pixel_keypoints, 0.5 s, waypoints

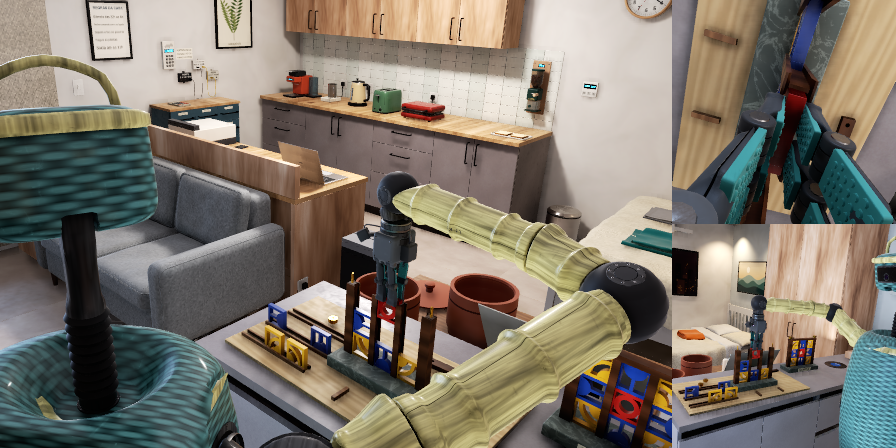R 118 152 1253, -4 94 35, 68 -23 70, 11. Base. Camera 821, 4 -93 -36

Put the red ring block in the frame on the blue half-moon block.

R556537504549614507555609501 B500500500
